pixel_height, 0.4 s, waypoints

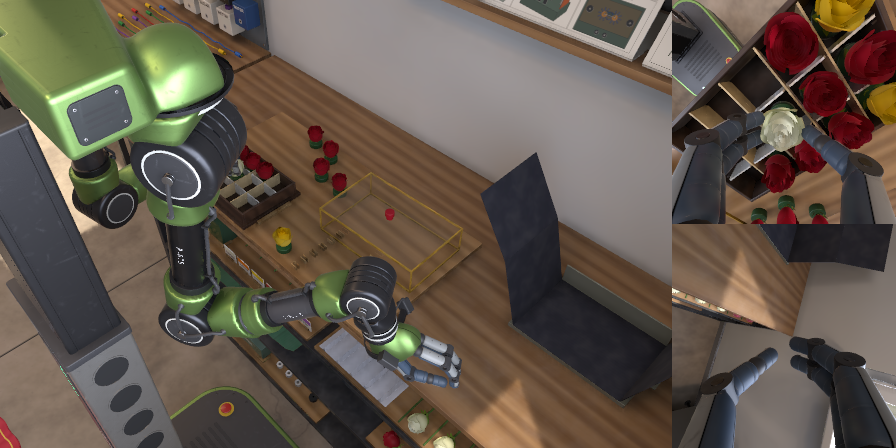R 154 917 547, 76 62 -20, 60 -79 -16, 13, tips 0 -15 146, 12 14 146, -12 14 147. L -306 1077 1308, 0 100 0, 4 0 100, 40, tips 0 28 145, 12 -29 147, -12 -28 147. Base. Camera 1164, -2 71 70, 100 3 0

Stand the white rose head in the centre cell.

R445377246499500500499t500500500i500500500m500499499 L235166077500501500486t500492498i500507499m500505499 B500500500
